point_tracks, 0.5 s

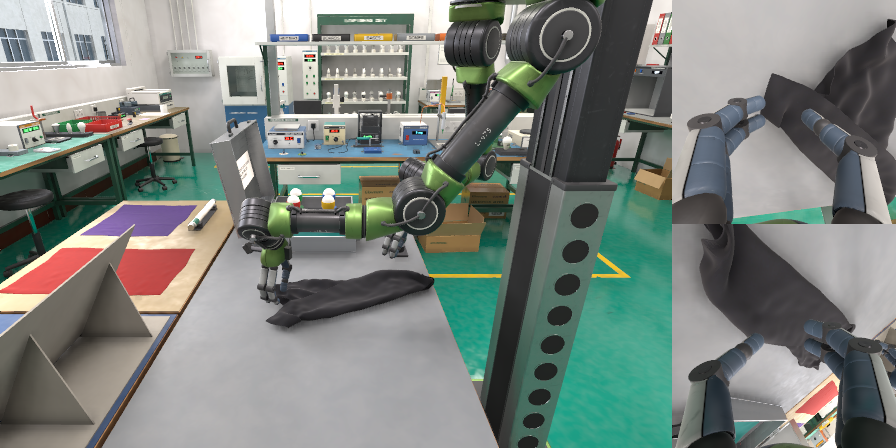R 162 80 1165, -37 93 4, -38 -11 -92, 44, tips 0 -31 146, 12 30 147, -12 30 147. L -146 171 1019, 0 92 39, 37 -36 86, 40, tips 0 28 145, 12 -29 147, -12 -28 147. Base. Camera 634, -1 -92 -39
0: (407.0, 212.1, 1.160)
1: (394.1, 251.3, 1.194)
2: (388.5, 250.3, 1.135)
3: (0.000, -0.031, 0.146)
4: (0.012, 0.030, 0.147)
5: (-0.012, 0.030, 0.147)
10: (274.3, 248.2, 0.973)
11: (282.7, 285.1, 1.045)
12: (270.9, 297.0, 0.994)
13: (0.000, 0.028, 0.145)
14: (0.012, -0.029, 0.147)
15: (-0.012, -0.028, 0.147)
base: (0.000, 0.000, 0.000)

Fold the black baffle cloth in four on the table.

0: (396.2, 215.2, 1.150)
1: (384.3, 255.3, 1.180)
2: (368.2, 248.6, 1.146)
3: (0.000, -0.032, 0.146)
4: (0.012, 0.031, 0.147)
10: (273.3, 247.7, 0.977)
11: (283.5, 284.9, 1.047)
12: (268.3, 295.7, 1.000)
13: (0.000, 0.028, 0.146)
14: (0.012, -0.028, 0.147)
